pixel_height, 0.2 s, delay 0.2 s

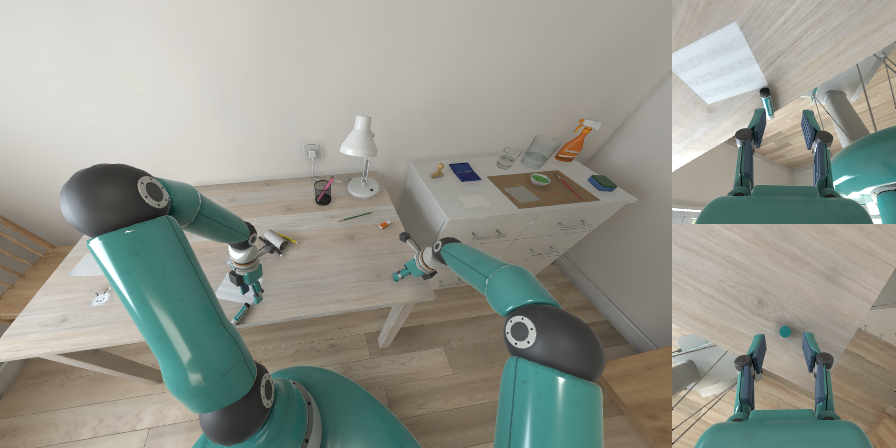R 229 674 404, -24 92 31, 79 0 61, 48. L -260 650 309, -11 97 -20, 85 -1 -53, 46. Camera 751, 0 73 68, 100 0 0

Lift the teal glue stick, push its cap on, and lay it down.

R401271067500500500500 L237302067499500502500
